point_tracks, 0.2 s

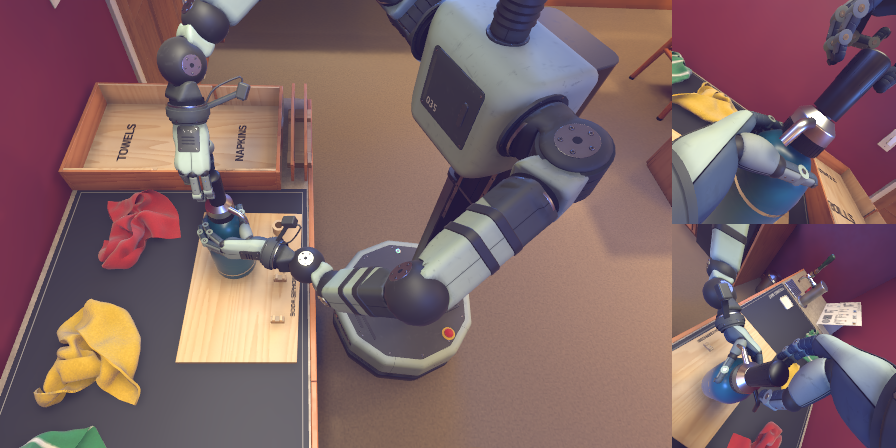R -225 -77 740, -6 43 90, 2 90 -43, 45, tips 13 10 104, 20 69 105, 5 67 105, -8 33 54. L -230 -12 845, -52 -71 47, 85 -43 30, 66, tips 16 0 106, 19 -73 106, 6 -85 106, -8 -89 102. Base. Camera 1701, 6 -55 -83
0: (191.0, 137.8, 0.631)
1: (209.8, 163.8, 0.754)
2: (205.8, 195.4, 0.726)
3: (0.013, 0.010, 0.104)
4: (0.020, 0.069, 0.105)
5: (0.005, 0.067, 0.105)
6: (-0.008, 0.033, 0.054)
10: (246.7, 262.0, 0.789)
11: (241.2, 208.4, 0.858)
12: (201.4, 226.3, 0.832)
13: (0.016, 0.000, 0.106)
14: (0.019, -0.073, 0.106)
15: (0.006, -0.085, 0.106)
16: (-0.008, -0.089, 0.102)
base: (0.000, 0.000, 0.000)

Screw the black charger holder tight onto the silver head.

0: (190.3, 138.0, 0.632)
1: (209.1, 164.8, 0.753)
2: (205.7, 195.4, 0.726)
3: (0.013, 0.011, 0.105)
4: (0.020, 0.067, 0.105)
6: (-0.008, 0.034, 0.055)
10: (247.9, 263.5, 0.794)
11: (239.1, 211.9, 0.862)
12: (206.5, 226.8, 0.841)
13: (0.008, -0.015, 0.107)
14: (0.019, -0.071, 0.106)
15: (0.005, -0.072, 0.106)
16: (-0.009, -0.081, 0.104)
